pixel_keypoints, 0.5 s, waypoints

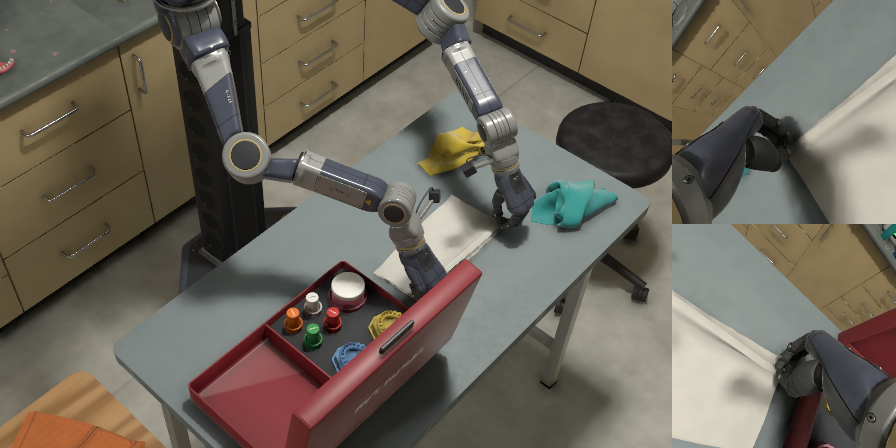R 176 136 1935, -17 54 82, 73 63 -26, 0, tips 17 45 121, 23 56 124, 6 55 123, -10 43 56, -22 42 51. L 366 -7 2066, -15 53 84, -65 -69 32, 0, tips 18 -46 121, 23 -55 123, 6 -46 124, -10 -43 56, -22 -42 51. Base. Camera 2353, 0 -67 -74

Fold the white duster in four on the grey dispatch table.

R601558499581595500588604500t500505498i500498499m500497499r500500500l501499500 L683454500660491500667501501t498495498i499501500m500503498r500500500l501501501 B500500500
